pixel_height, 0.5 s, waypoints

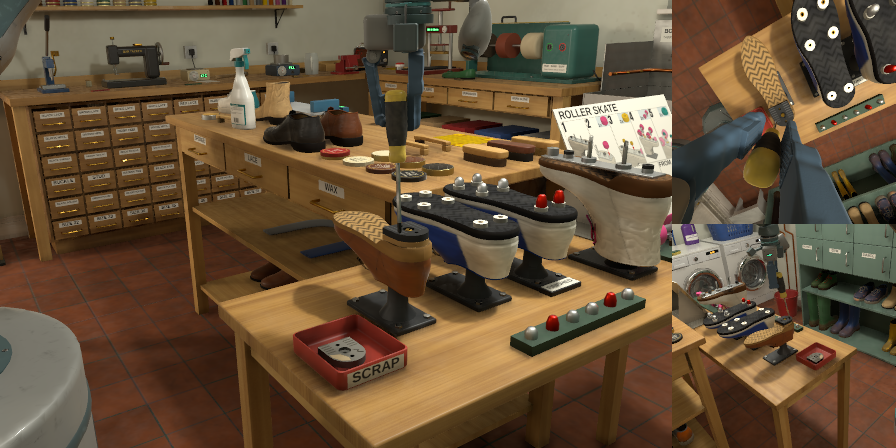R 100 133 886, 1 100 1, 98 -1 -19, 25. Camera 447, -1 31 95, 100 3 0

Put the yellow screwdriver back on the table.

R414121314500549500491
